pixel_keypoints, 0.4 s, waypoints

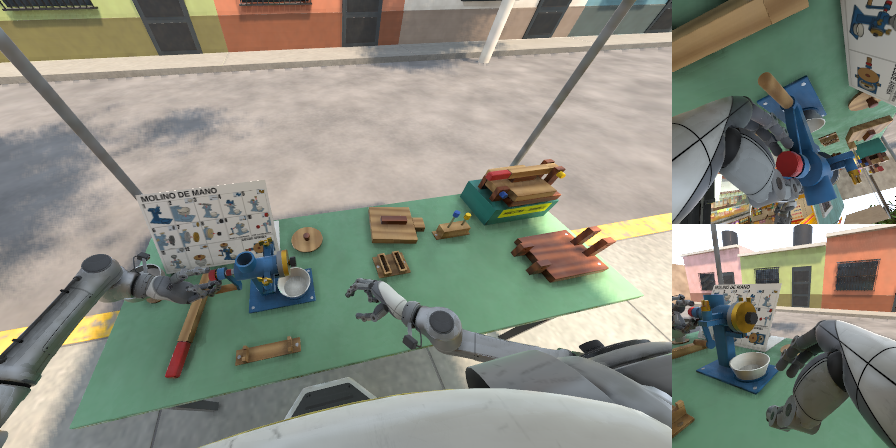R 56 232 646, -69 45 56, -32 -89 33, 46, tips 13 19 134, 26 82 135, 7 82 136, -11 43 71. L -364 153 655, 93 -36 -3, -30 -73 -62, 39, tips 14 -23 134, 26 -78 136, 6 -78 135, -11 -43 71. Base. Head -12 49. Camera 762, 0 -66 -75

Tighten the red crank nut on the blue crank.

R553601500523638498513599502t500500500r500501500 L334603471371562526380590474t500501500i500500500m500500500r500500500 B500500500 E500500
